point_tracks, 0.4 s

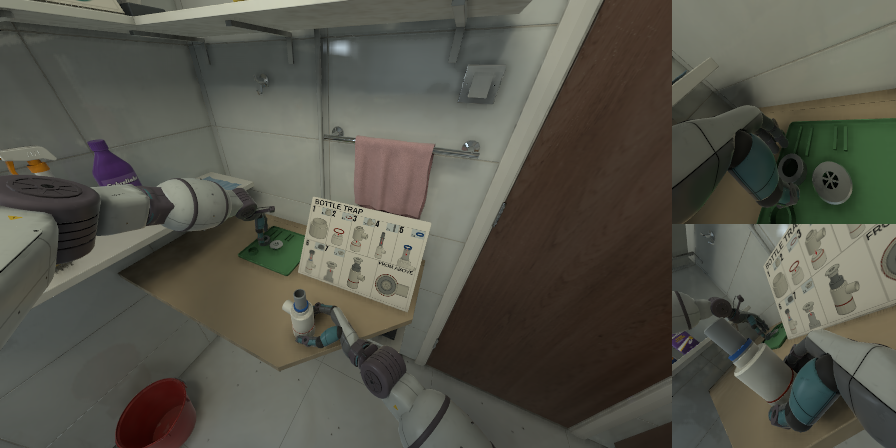R -92 304 669, -95 19 26, 11 -57 82, 58, tips 22 19 153, 31 96 155, 7 98 155. L -327 45 995, 2 82 57, 21 55 -81, 65, tips 21 -15 153, 33 -100 155, 9 -100 155. Base. Camera 658, 0 -82 -57
0: (342.7, 321.9, 0.638)
1: (301.3, 337.7, 0.637)
2: (307.1, 313.2, 0.701)
3: (0.022, 0.019, 0.153)
4: (0.031, 0.096, 0.155)
5: (0.007, 0.098, 0.155)
10: (255.5, 210.0, 0.927)
11: (260.8, 239.0, 0.961)
12: (261.9, 227.7, 1.029)
13: (0.021, -0.015, 0.153)
14: (0.033, -0.100, 0.155)
15: (0.009, -0.100, 0.155)
base: (0.000, 0.000, 0.000)

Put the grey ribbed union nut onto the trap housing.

0: (342.7, 322.1, 0.639)
1: (301.9, 335.4, 0.644)
2: (306.6, 315.4, 0.696)
3: (0.022, 0.055, 0.144)
4: (0.030, 0.073, 0.150)
5: (0.006, 0.085, 0.152)
10: (256.1, 211.3, 0.931)
11: (261.4, 240.0, 0.965)
12: (262.4, 228.7, 1.034)
14: (0.033, -0.100, 0.154)
